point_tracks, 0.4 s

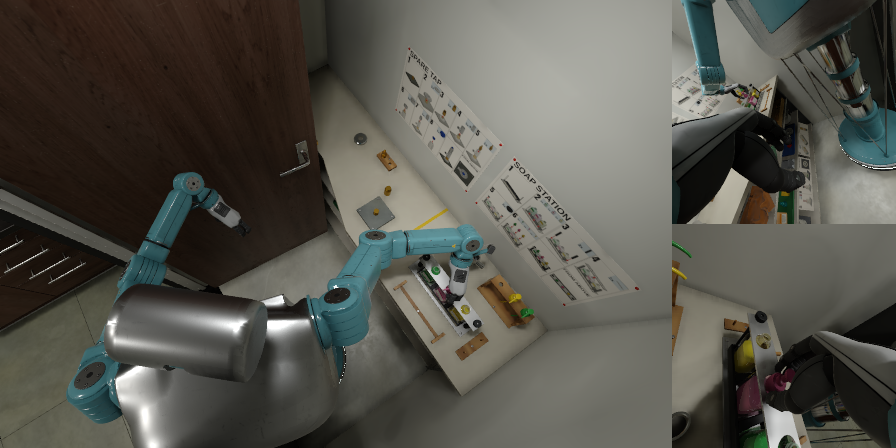R 383 215 1173, 1 37 93, -19 91 -36, 31, tips 14 24 125, 24 69 126, 7 70 126. L -329 13 1172, 5 36 93, -88 -43 21, 45, tips 16 -17 125, 24 -76 126, 6 -77 126. Base. Camera 2169, -2 -34 -94
0: (462.2, 279.7, 1.061)
1: (451.2, 280.4, 1.182)
2: (450.1, 295.4, 1.164)
3: (0.014, 0.024, 0.125)
4: (0.024, 0.069, 0.126)
5: (0.007, 0.070, 0.126)
10: (223.0, 212.8, 1.060)
11: (227.5, 222.6, 1.179)
12: (243.4, 231.1, 1.165)
13: (0.016, -0.017, 0.125)
14: (0.024, -0.076, 0.126)
15: (0.006, -0.077, 0.126)
base: (0.000, 0.000, 0.000)

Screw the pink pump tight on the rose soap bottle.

0: (461.7, 279.2, 1.061)
1: (448.3, 280.2, 1.182)
2: (453.0, 295.3, 1.162)
3: (0.015, 0.024, 0.125)
4: (0.024, 0.070, 0.126)
5: (0.007, 0.070, 0.125)
10: (222.8, 212.8, 1.060)
11: (227.4, 222.7, 1.179)
12: (243.3, 231.1, 1.166)
13: (0.015, -0.017, 0.125)
